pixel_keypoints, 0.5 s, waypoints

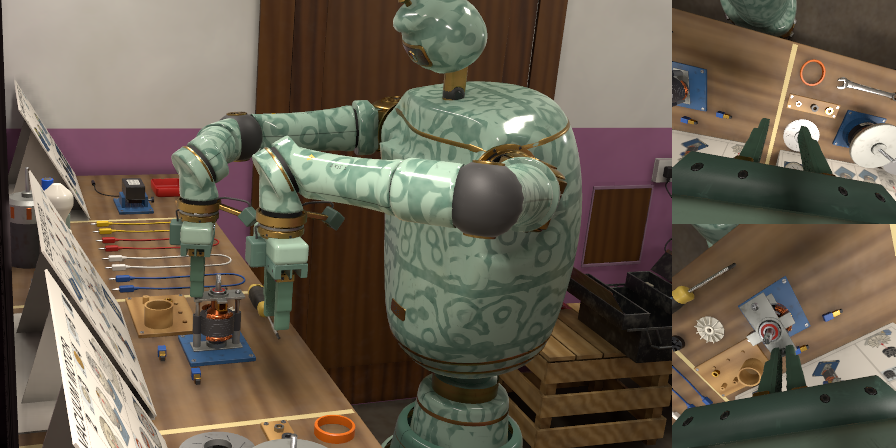R -228 105 1524, -7 95 29, 6 29 -95, 7. L -84 127 1304, -7 96 29, 34 29 -89, 41. Base. Camera 682, 7 -95 -30

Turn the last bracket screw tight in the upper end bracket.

R363489501367587505356599497 L444512500 B500500500
